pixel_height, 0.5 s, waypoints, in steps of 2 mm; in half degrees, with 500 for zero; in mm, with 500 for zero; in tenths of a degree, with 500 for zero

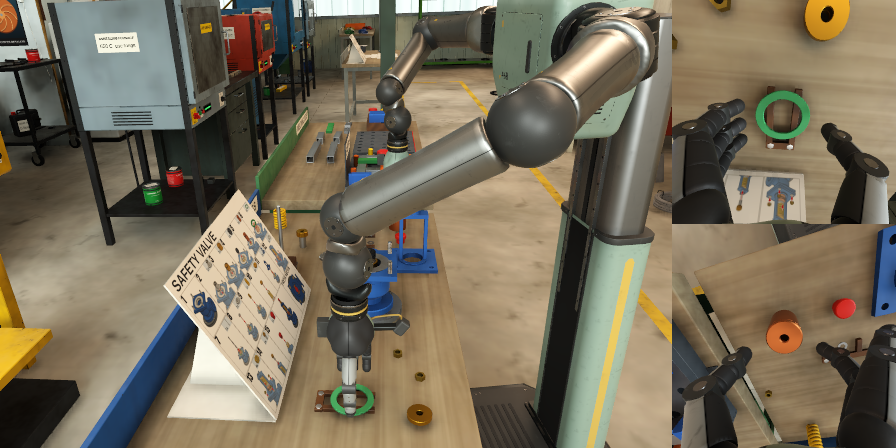R 161 554 1432, 0 100 0, -26 0 -97, 75, tips 0 -47 145, 23 100 131, 0 46 146, -23 103 129. L 5 608 694, 1 100 0, -9 0 -100, 88, tips 0 54 145, 23 -52 147, 0 -52 147, -23 -52 147. Base. Camera 1434, -2 40 91, 100 4 0

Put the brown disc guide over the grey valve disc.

R397210419500500500485t500507500i500503497m500491500r500499500 L351383413500501500501t500500500i500500500m500500500r500500500 B500500500
